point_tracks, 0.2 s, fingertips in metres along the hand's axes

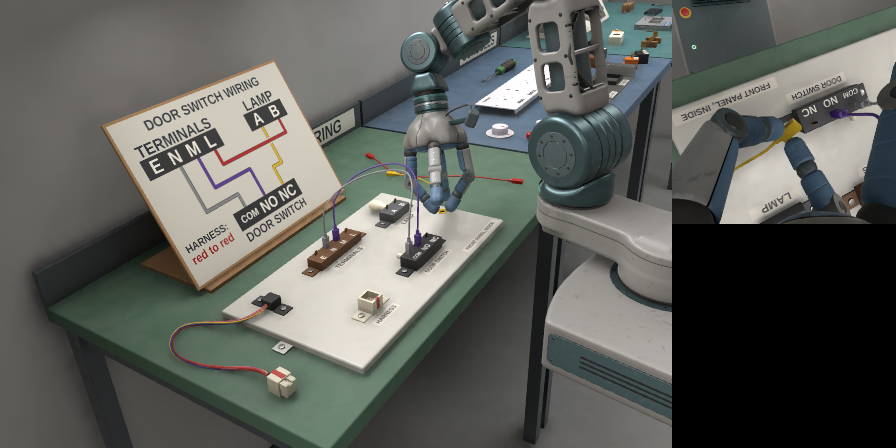R 187 -36 1139, 12 99 4, -97 11 22, 8, tips 0 -13 157, 120 0 141, 0 14 157, -120 0 142. Base. Camera 601, -8 -88 -47
0: (433.5, 134.4, 1.134)
1: (449.3, 201.6, 1.136)
2: (433.2, 203.5, 1.142)
3 thumb: (0.000, -0.013, 0.157)
4 index: (0.120, 0.000, 0.141)
5 middle: (0.000, 0.014, 0.157)
6 ring: (-0.120, 0.000, 0.142)
base: (0.000, 0.000, 0.000)

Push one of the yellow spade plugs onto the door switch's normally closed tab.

0: (422.5, 142.3, 1.107)
1: (435.0, 211.6, 1.117)
2: (420.8, 212.3, 1.126)
3 thumb: (0.000, -0.012, 0.157)
4 index: (0.120, 0.000, 0.142)
5 middle: (0.000, 0.013, 0.157)
